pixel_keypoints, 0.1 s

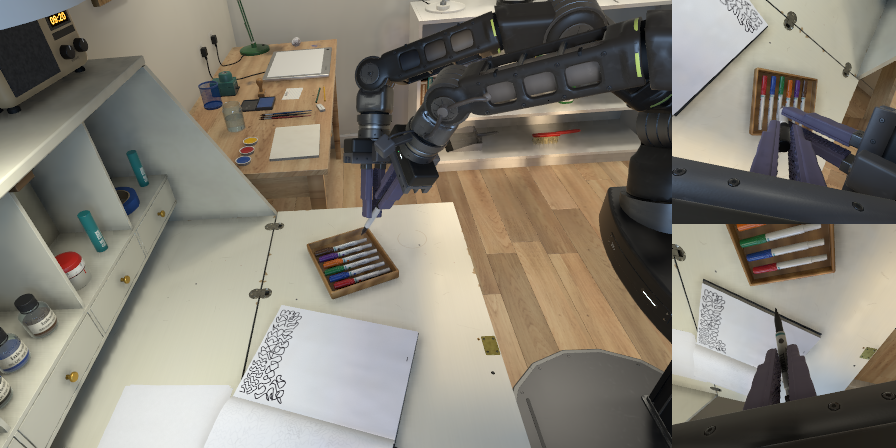R 73 -26 902, -1 99 17, 93 -5 36, 10. L 92 -48 846, -28 51 81, -23 -86 46, 12. Camera 758, -8 -78 -61

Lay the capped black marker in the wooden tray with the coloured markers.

R536390500530480502539479498 L576396490548450488551463494
